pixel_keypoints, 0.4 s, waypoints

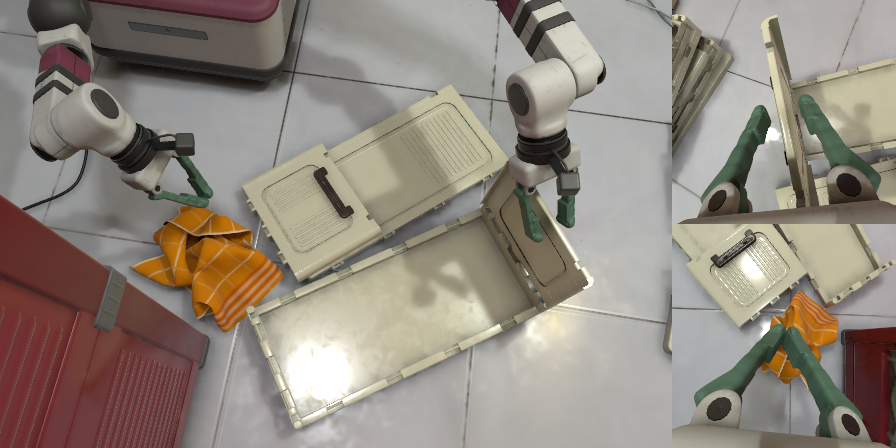R -211 -43 896, 52 46 72, -36 88 -31, 0. L 315 -1 850, 27 81 53, -91 39 -14, 38. Camera 1003, 0 -33 -94

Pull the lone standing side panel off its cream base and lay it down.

R306394500 L702398514693512513723491513
